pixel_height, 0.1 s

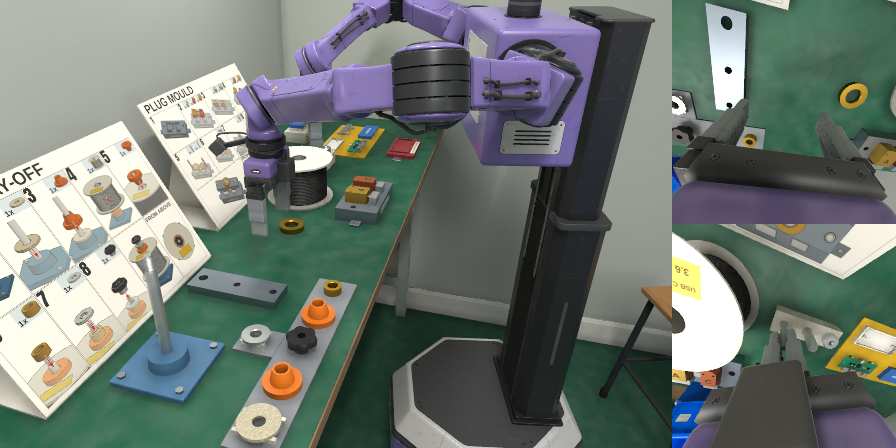R -56 463 1291, -1 100 0, -22 0 97, 11. L -121 447 858, 0 100 0, 30 0 95, 94. Base. Camera 553, 0 48 88, 100 1 0

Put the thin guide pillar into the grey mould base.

R314132118500500500490 L271215105 B500500500
